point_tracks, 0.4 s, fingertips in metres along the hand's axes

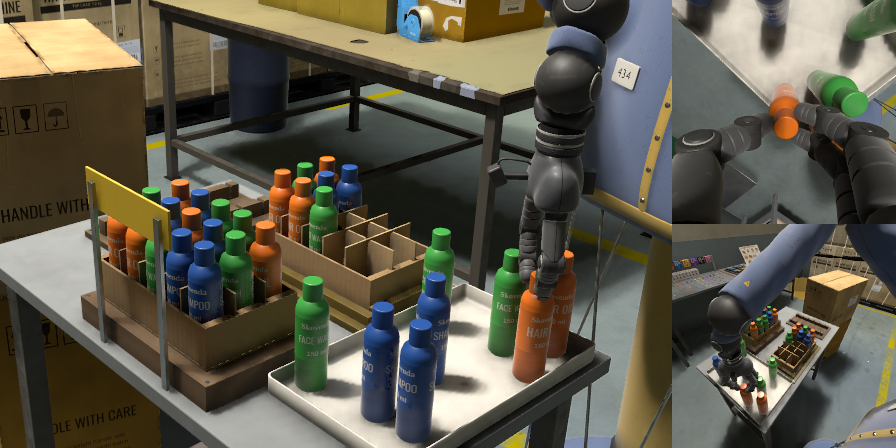R 272 69 1212, -3 91 41, 7 -40 91, 19, tips 0 -22 177, 15 20 178, -15 18 179. Base. Camera 706, 3 -91 -40
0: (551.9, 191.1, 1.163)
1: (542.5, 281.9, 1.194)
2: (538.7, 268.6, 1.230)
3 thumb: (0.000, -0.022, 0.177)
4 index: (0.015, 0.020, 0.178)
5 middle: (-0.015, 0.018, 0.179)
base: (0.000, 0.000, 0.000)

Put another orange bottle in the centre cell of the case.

0: (552.4, 185.3, 1.160)
1: (542.0, 273.4, 1.199)
2: (539.9, 266.2, 1.218)
3 thumb: (0.000, -0.013, 0.174)
4 index: (0.015, 0.014, 0.177)
5 middle: (-0.015, 0.014, 0.177)
